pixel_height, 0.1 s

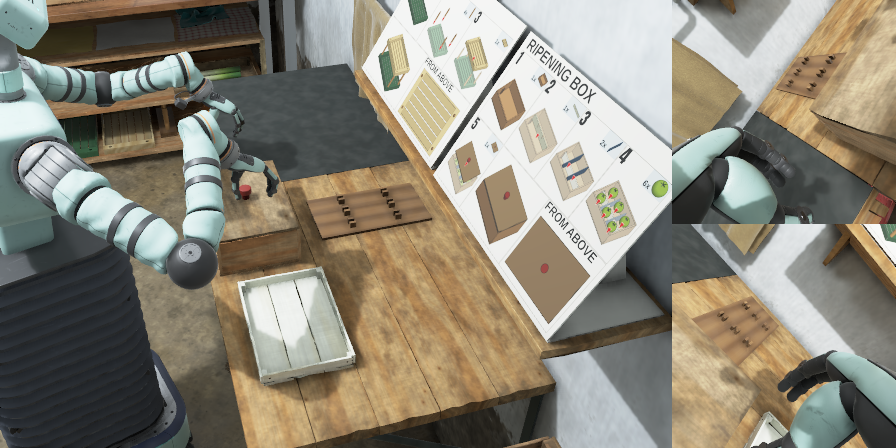R -180 933 1259, 0 100 1, 96 0 27, 55, tips 12 6 105, 18 73 105, 3 73 105. L -287 997 1610, 0 100 0, -100 0 -6, 30, tips 12 -18 105, 18 -60 105, 3 -61 105. Base. Camera 1149, 0 63 78, 100 0 0

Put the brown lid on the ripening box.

done
